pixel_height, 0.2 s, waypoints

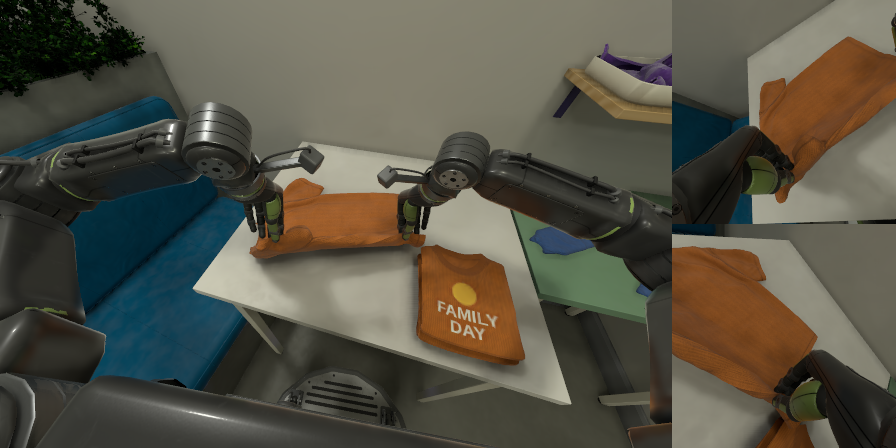R 161 404 327, 1 96 -29, -8 29 95, 0, tips 17 39 125, 21 54 126, 6 51 127, -12 47 122, -28 49 109. L -119 348 280, 1 96 -29, 5 -29 -96, 0, tips 14 -41 125, 21 -53 126, 3 -50 127, -13 -47 122, -28 -49 109. Base. Head 9 49. Camera 492, 0 75 66, 100 0 0

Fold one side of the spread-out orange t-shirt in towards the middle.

R405236082495500499501t504538479i498478490m499486492r500500500l500500500 L276243132495500499500t506461479i498523489m501513493r500500500l500500500 B500500500 E500500
